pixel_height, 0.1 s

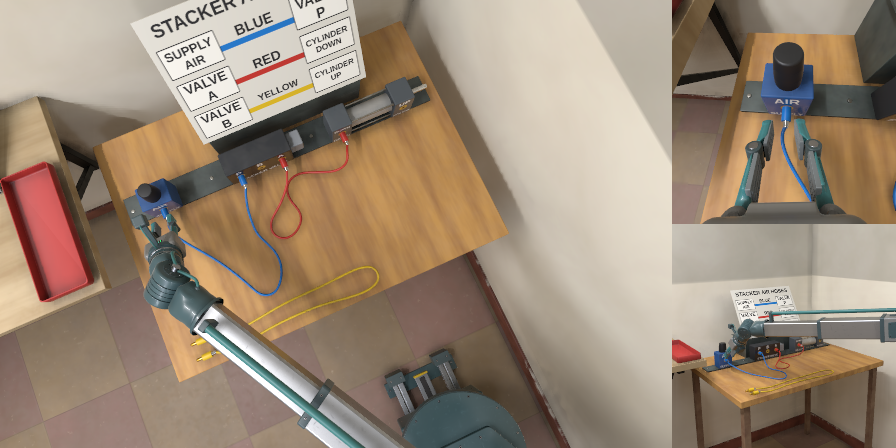R -405 999 153, -35 71 62, 87 0 49, 27. Base. Camera 1090, 0 99 15, 100 0 0

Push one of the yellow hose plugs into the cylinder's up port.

R165237104500477500500 B500500500
